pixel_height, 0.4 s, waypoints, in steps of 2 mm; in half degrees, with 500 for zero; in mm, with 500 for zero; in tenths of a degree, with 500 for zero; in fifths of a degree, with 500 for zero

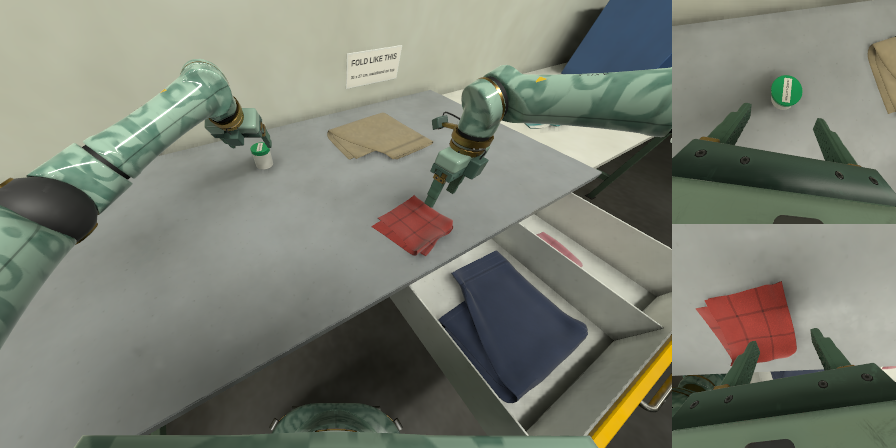R 249 361 390, -3 100 -2, 81 3 59, 72. L -231 326 554, -1 83 56, 100 0 2, 88. Base. Head 0 50. Camera 1278, 0 77 64, 100 0 0

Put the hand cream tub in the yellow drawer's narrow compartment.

R434208434500500500500 L257150455501500501500 B500500500
